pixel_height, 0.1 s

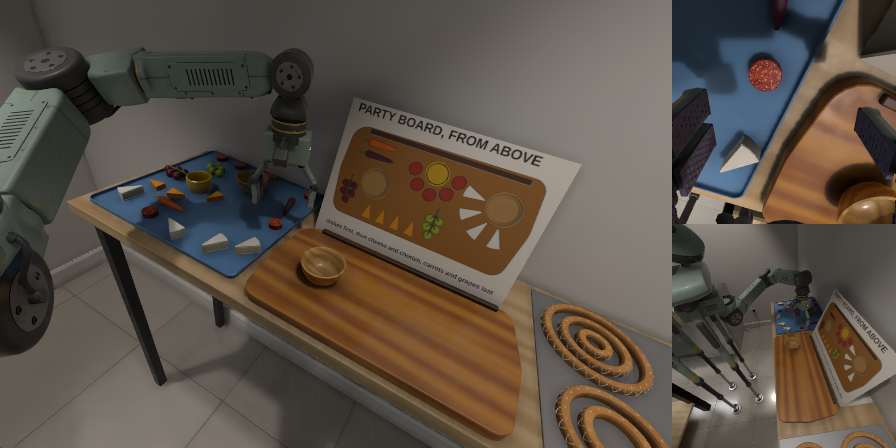R -55 347 545, 0 100 -1, 100 0 -5, 99. Base. Camera 435, 10 58 81, 99 -16 0

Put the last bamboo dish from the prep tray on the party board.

R273186088501497500500 B500500500
